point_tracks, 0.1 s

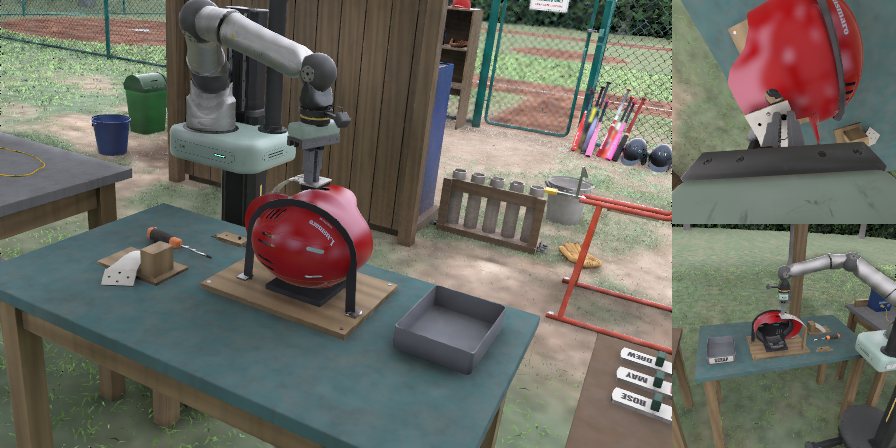R -53 -102 1348, -7 92 37, -70 22 -68, 8. Base. Camera 656, 8 -93 -37
0: (313.9, 121.4, 1.304)
1: (315.2, 174.8, 1.358)
2: (305.8, 177.0, 1.339)
base: (0.000, 0.000, 0.000)

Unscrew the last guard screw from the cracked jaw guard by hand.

0: (313.8, 120.8, 1.304)
1: (318.9, 174.7, 1.358)
2: (301.1, 176.1, 1.338)
